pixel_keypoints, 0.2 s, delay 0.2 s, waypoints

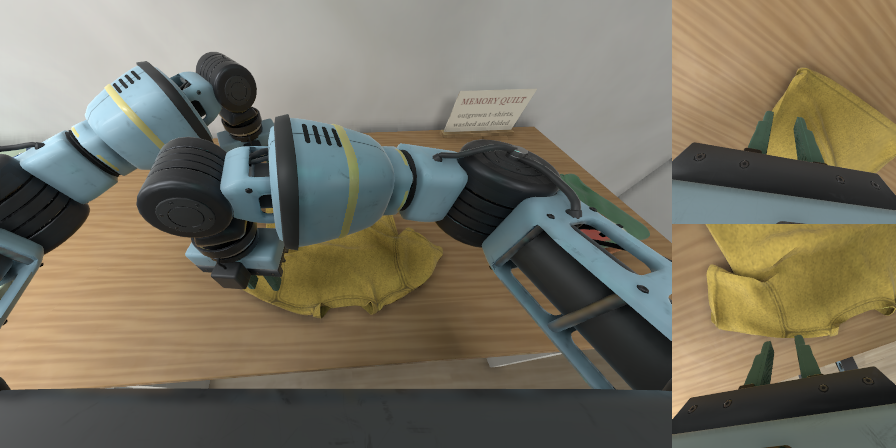R -120 96 372, 6 62 78, 99 4 -10, 30. L -171 -116 537, 2 53 84, 91 -36 21, 30. Base. Head 0 52. Camera 1226, 0 -62 -79

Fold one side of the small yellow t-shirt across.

R397525501412584501441587501 L410362502438422502418432503 B505591426 E501500
